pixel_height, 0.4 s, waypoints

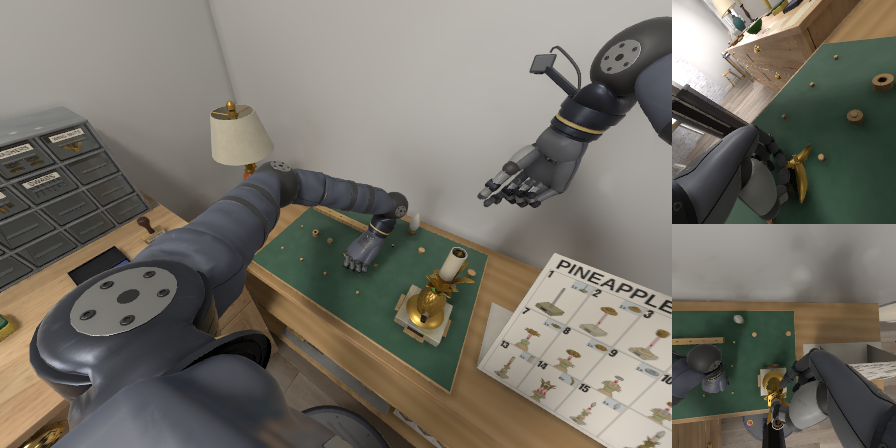R 277 270 337, -68 72 -14, 68 69 26, 11, tips 15 28 124, 15 65 125, 7 44 74, -10 41 66, -21 39 59. L 62 603 419, 0 100 0, 77 0 63, 0, tips 17 -36 106, 19 -54 108, 6 -44 69, -10 -41 61, -21 -40 56. Base. Camera 612, 0 71 70, 100 0 0

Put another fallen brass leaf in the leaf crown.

R488196342500500500501t500500500i500500500m500500500r500500499l500500499 L354267009500500500501t500498499i500502499m500500500r500500500l500500500
